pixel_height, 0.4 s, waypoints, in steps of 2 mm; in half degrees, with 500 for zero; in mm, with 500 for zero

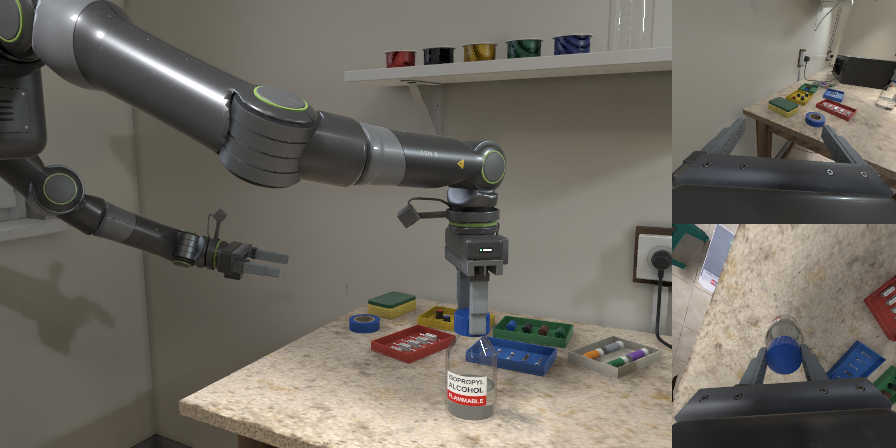R 180 265 796, 0 100 -1, -8 1 100, 46. L -131 297 1282, 98 18 -7, -7 0 -100, 110. Camera 1122, 0 16 99, 100 2 0

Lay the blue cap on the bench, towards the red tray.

R469324424501404501490 L278264412500500500500
